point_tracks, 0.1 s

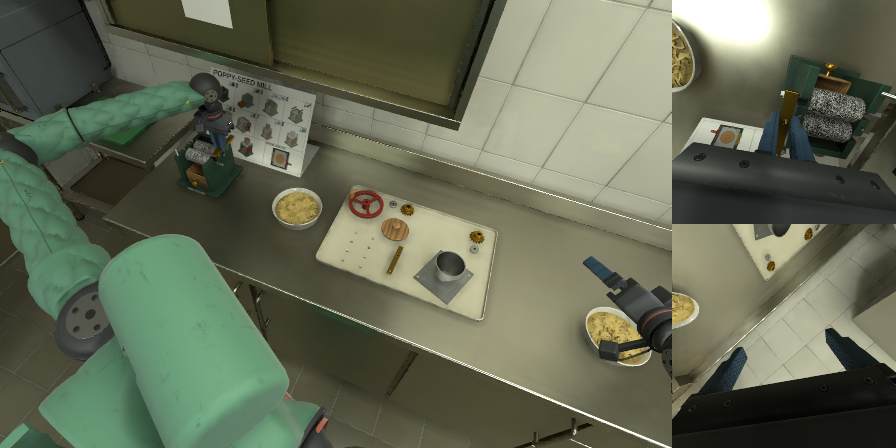R 514 110 689, 9 -36 93, -76 -63 -17, 110. L -382 -258 1224, -4 62 78, -92 -32 21, 15. Base. Camera 999, 5 -62 -79
0: (657.4, 321.8, 0.578)
1: (632.8, 303.1, 0.700)
2: (589.0, 260.9, 0.678)
10: (211.4, 114.3, 1.130)
11: (215.0, 143.6, 1.228)
12: (224.1, 146.6, 1.220)
base: (0.000, 0.000, 0.000)

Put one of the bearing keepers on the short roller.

0: (657.4, 321.9, 0.578)
1: (632.7, 303.3, 0.701)
2: (589.0, 261.0, 0.678)
10: (205.5, 111.6, 1.138)
11: (211.4, 141.6, 1.234)
12: (216.6, 143.3, 1.230)
base: (0.000, 0.000, 0.001)
